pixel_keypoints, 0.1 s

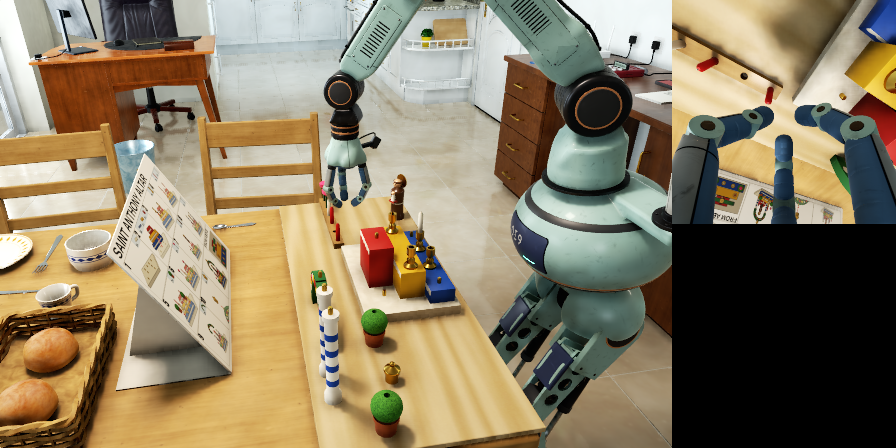R 22 -57 1225, 2 89 46, 16 45 -88, 24, tips 0 -19 146, 17 10 146, -18 10 146. Base. Camera 663, -2 -88 -47

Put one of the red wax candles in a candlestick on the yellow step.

R501400517499466519504480514t500500500i500500500m500500500
